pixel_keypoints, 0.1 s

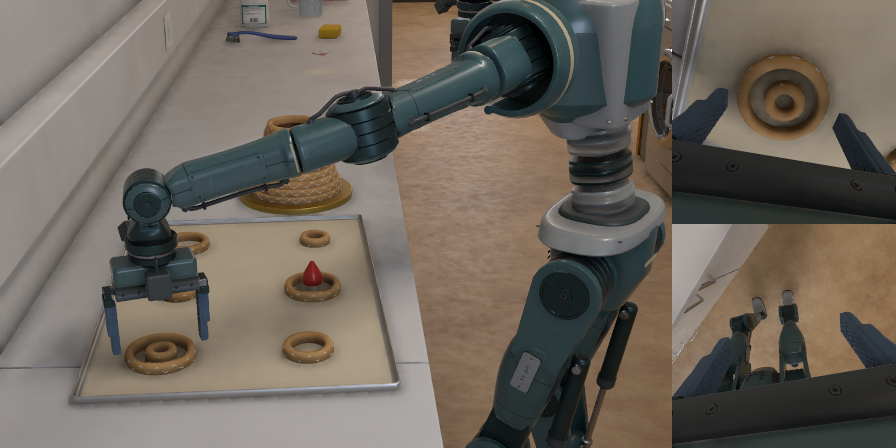R 273 -296 2001, 1 93 37, 57 -31 76, 110. L -244 157 1382, 2 93 37, 95 -13 29, 110. Base. Camera 689, -1 -93 -37

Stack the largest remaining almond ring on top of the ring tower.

R636190500 L316551501369657501276680500 B500500500
